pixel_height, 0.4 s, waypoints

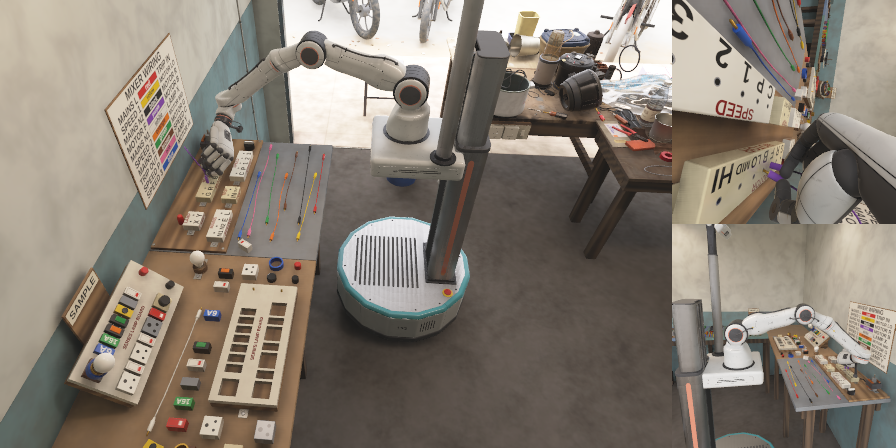R -499 1064 1336, -67 58 -46, 58 2 -81, 0, tips 24 53 155, 26 77 157, 9 63 89, -14 61 80, -31 59 73. Base. Camera 1132, 0 71 71, 100 0 0

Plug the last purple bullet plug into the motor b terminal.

R206172068501500504500t504516492i503486491m500500500r500500500l501500501 B500500500
